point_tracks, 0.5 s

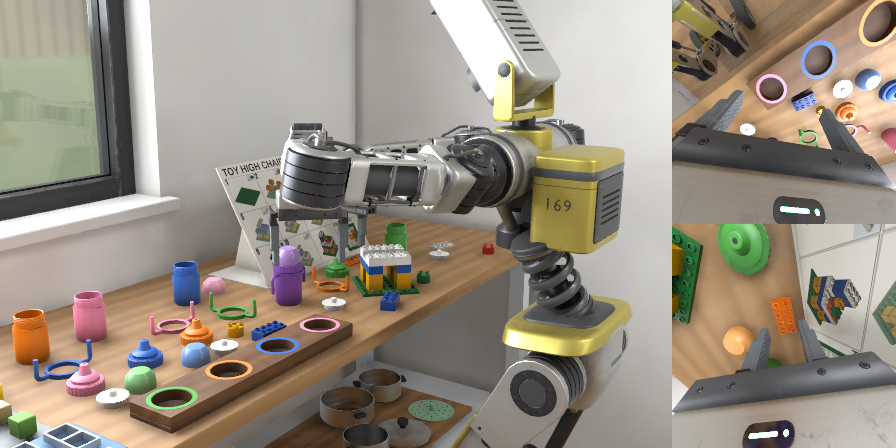R 42 40 1927, 1 97 23, -81 -13 57, 40. L -48 59 1377, 0 97 23, -99 4 -16, 107. Base. Camera 545, 0 -97 -23
0: (351.8, 191.9, 1.900)
1: (361.8, 240.6, 1.910)
2: (342.2, 237.2, 1.944)
10: (307.5, 190.2, 1.349)
11: (272.7, 257.6, 1.367)
12: (342.9, 254.3, 1.387)
base: (0.000, 0.000, 0.000)

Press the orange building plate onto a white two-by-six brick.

0: (351.5, 211.7, 1.911)
1: (361.4, 260.0, 1.922)
2: (341.9, 256.3, 1.956)
